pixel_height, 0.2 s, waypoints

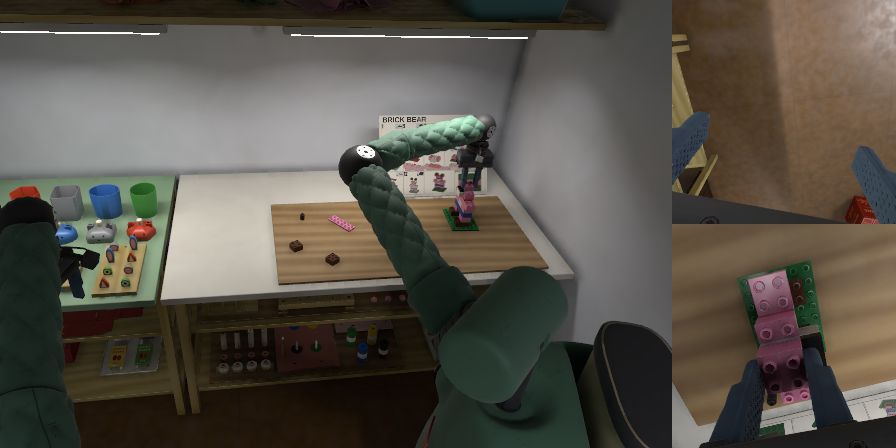R 500 911 1542, 1 100 -1, -100 1 -9, 30. L -475 745 713, 0 100 0, -18 0 -98, 110. Base. Camera 1071, 3 58 81, 100 -6 0

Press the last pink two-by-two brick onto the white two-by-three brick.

R468183157500500500470 L059313326 B500500500
